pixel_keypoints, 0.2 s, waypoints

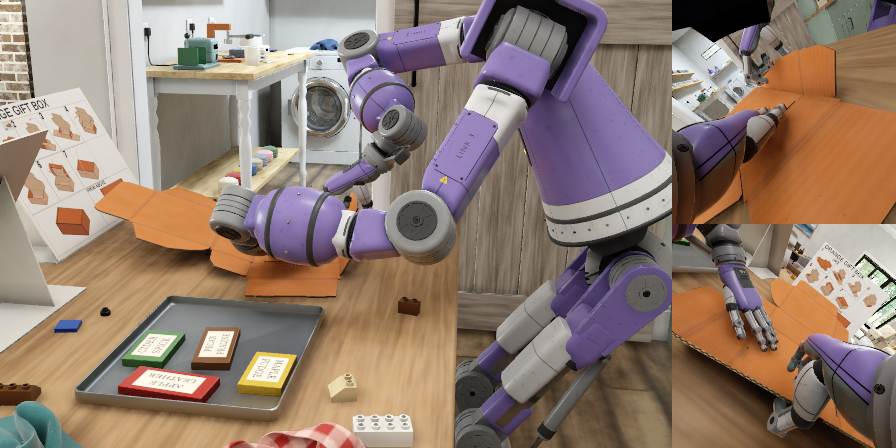R 13 10 1460, -3 96 29, -100 -4 4, 27, tips 17 18 106, 16 76 108, 6 43 74, -10 40 66. L -102 116 1352, 3 90 43, -31 42 -85, 31, tips 55 -104 74, 26 -144 96, 3 -156 99, -19 -145 97. Base. Camera 1248, 1 -96 -29

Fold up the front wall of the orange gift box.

R487407501499499501477499501t497501498i500499500m500500500r500500501 L438516504438617502446603493t500500500i500513512m502520519r502509509
